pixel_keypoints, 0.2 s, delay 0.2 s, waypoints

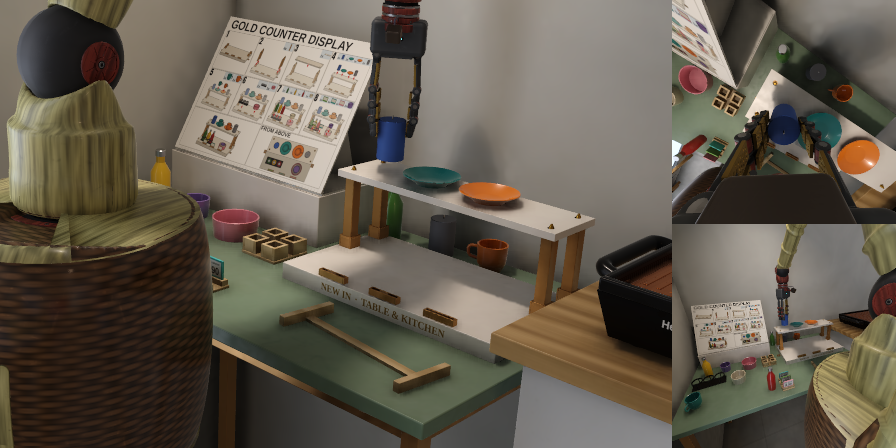R 98 -173 1797, -5 95 32, 99 9 -11, 46. Base. Camera 635, 5 -95 -32

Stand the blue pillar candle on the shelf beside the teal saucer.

R559248501537350500572354501 B500500501
